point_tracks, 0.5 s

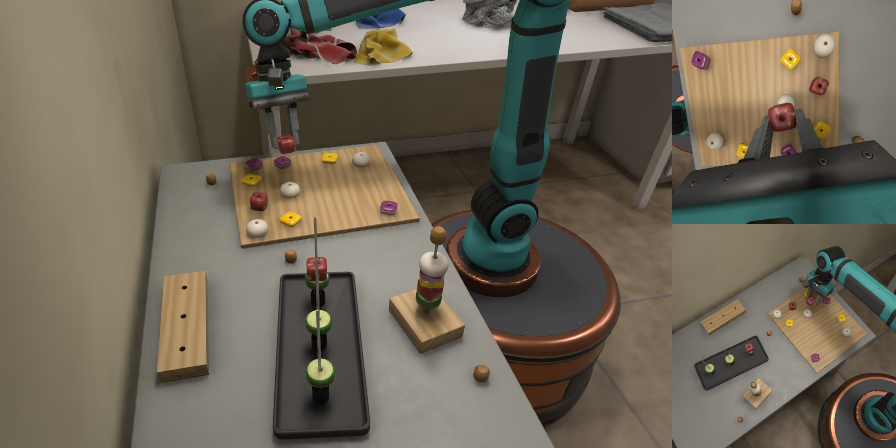R -103 -169 1052, 12 92 38, -93 24 -29, 31. Camera 660, 0 -78 -63
0: (274.1, 78.3, 1.007)
1: (295.9, 136.8, 1.060)
2: (271.6, 141.7, 1.045)

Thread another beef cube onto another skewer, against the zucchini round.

0: (265.7, 79.1, 0.881)
1: (294.4, 141.3, 0.944)
2: (275.1, 150.7, 0.919)
